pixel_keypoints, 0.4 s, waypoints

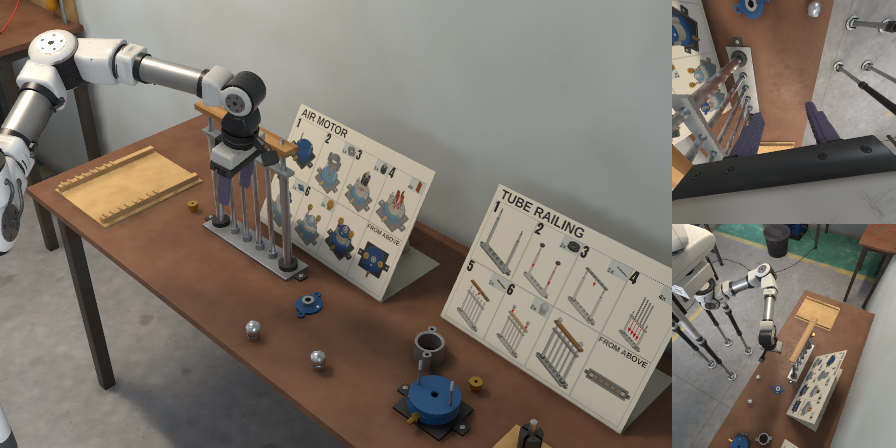R -199 -67 1560, -15 73 66, -50 52 -69, 58. Base. Camera 1117, 0 -81 -58

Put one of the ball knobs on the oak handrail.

R408482496417538494401574490
